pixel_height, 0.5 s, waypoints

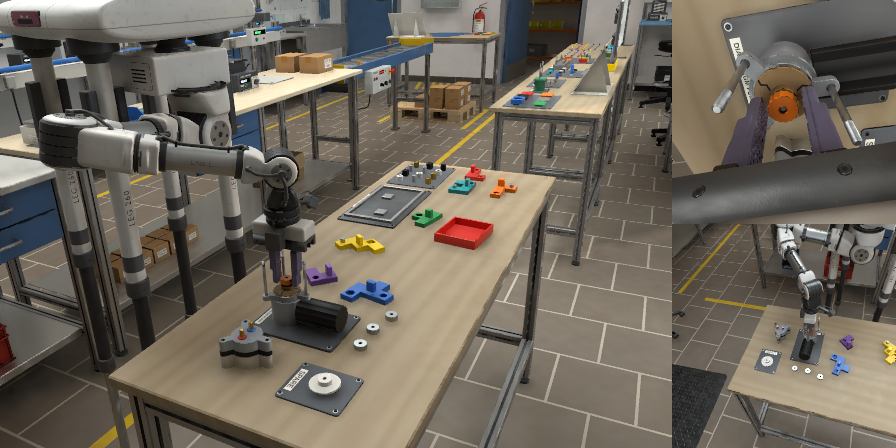R -116 530 1008, -1 100 0, 91 1 -40, 31. Base. Camera 628, -1 39 92, 100 4 0

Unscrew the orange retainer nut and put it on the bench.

R286276098500540499488 B500500500
